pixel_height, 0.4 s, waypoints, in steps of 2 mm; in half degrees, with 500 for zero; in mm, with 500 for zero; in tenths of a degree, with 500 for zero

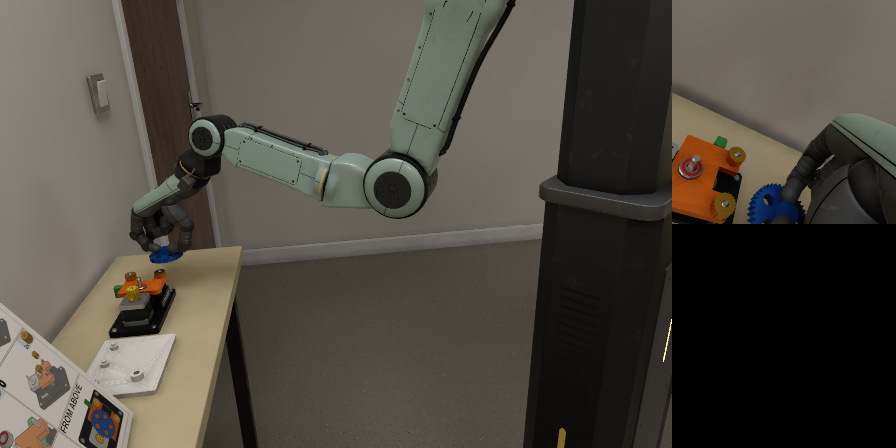R -358 396 908, -4 100 1, -97 -4 23, 6, tips 22 38 128, 24 71 131, 8 54 75, -13 51 67. Base. Camera 1313, -2 36 93, 100 6 0

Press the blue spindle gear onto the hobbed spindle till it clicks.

R138259470498500499494t501507497i501493496m500500501r500500500 B500500500
